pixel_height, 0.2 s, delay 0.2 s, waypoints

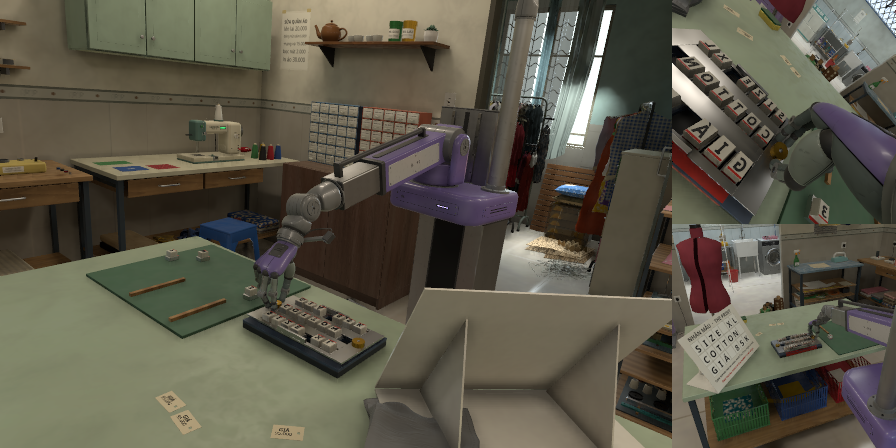R -99 473 988, 0 100 0, -50 0 -87, 27, tips 15 26 121, 24 68 123, 6 69 122, -8 29 70, -17 30 62. Base. Camera 518, 2 27 96, 100 -8 0

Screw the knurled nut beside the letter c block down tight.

R276300044500500499475t502522493i499491498m499490497r499502501l500502504 B500500500
